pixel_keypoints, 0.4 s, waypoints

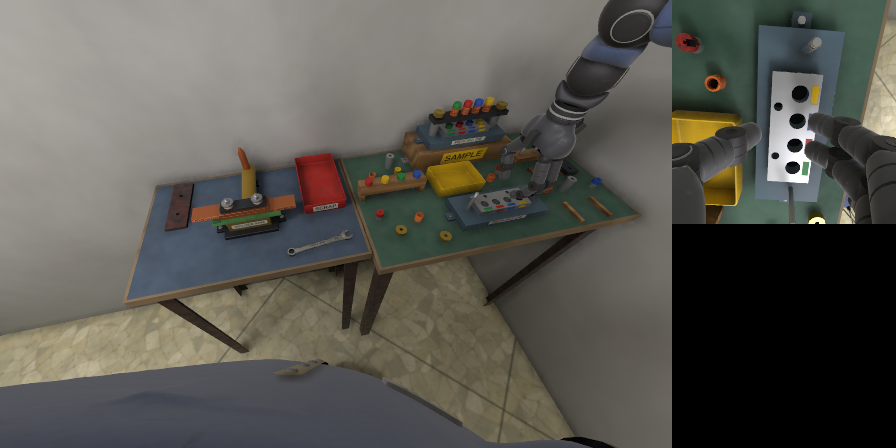R 460 -110 656, 1 60 80, 23 78 -58, 43, tips 0 -33 176, 15 32 178, -15 32 178. Base. Camera 555, -1 -60 -80

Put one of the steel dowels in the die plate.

R717338548684395526691406556t500515497i500487498m500486498 B500500500
